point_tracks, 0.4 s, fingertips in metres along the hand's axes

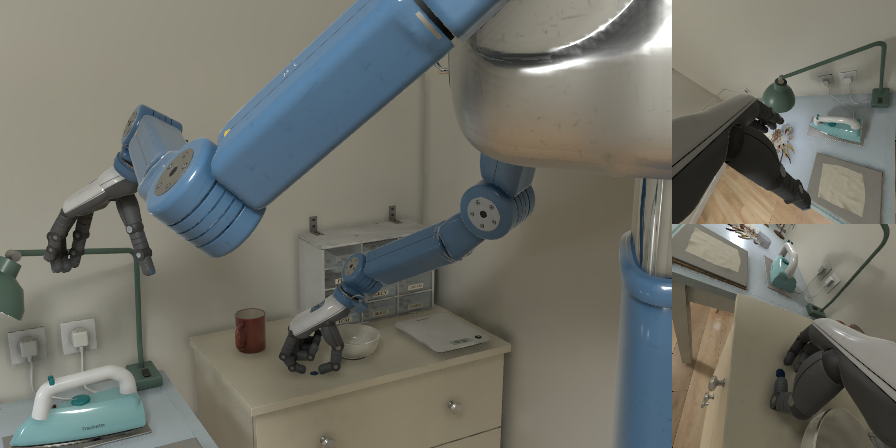R -56 359 1863, 1 97 24, -100 0 4, 14, tips 25 42 154, 25 92 156, 9 62 106, -14 57 94, -30 55 85. L -421 72 1436, 2 97 24, 95 6 -30, 136, tips 21 15 175, 30 -148 177, 6 -149 178, -18 -150 173, -40 -147 146. Camera 805, -2 -97 -25
0: (310.7, 325.7, 1.834)
1: (318.5, 372.7, 1.862)
2: (304.6, 372.6, 1.864)
3 thumb: (0.025, 0.042, 0.154)
4 index: (0.025, 0.092, 0.156)
5 middle: (0.009, 0.062, 0.106)
6 ring: (-0.014, 0.057, 0.094)
7 little: (-0.030, 0.055, 0.085)
10: (101.7, 198.7, 1.407)
11: (144.7, 265.3, 1.413)
12: (71.5, 259.1, 1.459)
13 thumb: (0.021, 0.015, 0.175)
14 index: (0.030, -0.148, 0.177)
15 middle: (0.006, -0.149, 0.178)
16 ring: (-0.018, -0.150, 0.173)
17 little: (-0.040, -0.147, 0.146)

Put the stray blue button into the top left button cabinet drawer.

0: (311.2, 327.9, 1.834)
1: (319.2, 374.8, 1.863)
2: (305.1, 374.6, 1.864)
4 index: (0.025, 0.092, 0.157)
6 ring: (-0.015, 0.057, 0.094)
10: (101.8, 198.6, 1.406)
11: (144.9, 265.2, 1.412)
12: (71.7, 259.0, 1.459)
